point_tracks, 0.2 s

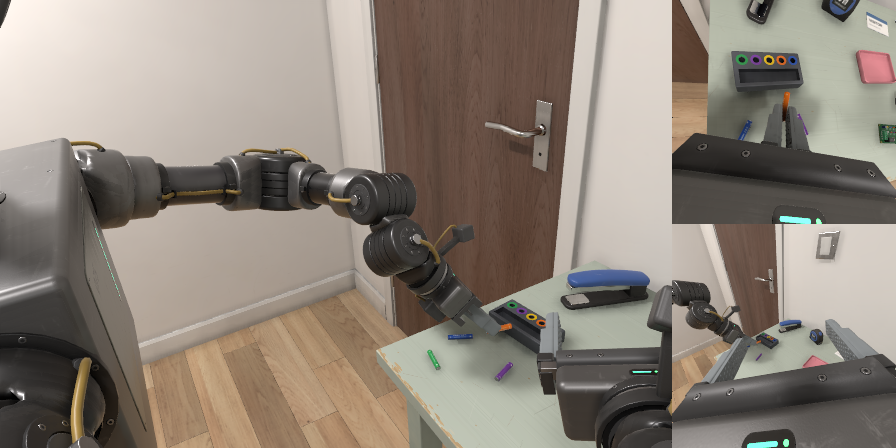R 250 86 447, 37 -33 87, 89 -14 -43, 110. L 241 158 828, 74 59 31, 16 30 -94, 7. Camera 1402, -11 -88 -46
0: (651.5, 415.4, 0.343)
1: (547.7, 327.7, 0.475)
2: (721.5, 319.1, 0.419)
10: (435.9, 281.0, 0.790)
11: (491.9, 327.6, 0.815)
12: (484.4, 319.4, 0.840)

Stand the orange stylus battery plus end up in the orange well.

0: (651.0, 414.9, 0.343)
1: (547.4, 327.4, 0.475)
2: (721.1, 318.8, 0.419)
10: (439.6, 268.5, 0.788)
11: (496.7, 315.6, 0.809)
12: (489.1, 313.1, 0.828)
